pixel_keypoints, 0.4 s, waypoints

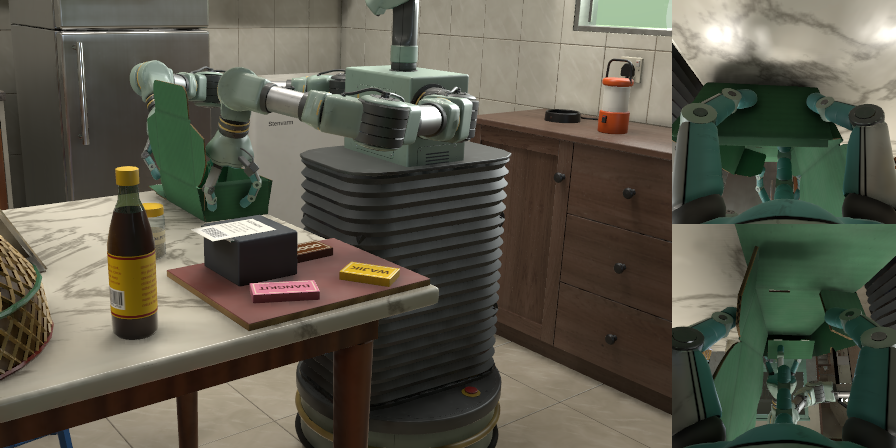R -348 -134 1805, 37 87 -32, 93 -36 9, 96, tips 0 -58 147, 49 28 146, -46 27 147. L -229 -54 1632, -20 84 51, -45 38 -81, 61, tips 0 37 146, 37 -20 146, -32 -18 146. Base. Camera 453, 2 -96 -27

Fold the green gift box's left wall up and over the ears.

R330345501334418502357406499t500516499i479488496m519489495 L396379498380462507395448494t500489499i486508499m511505498 B500500500
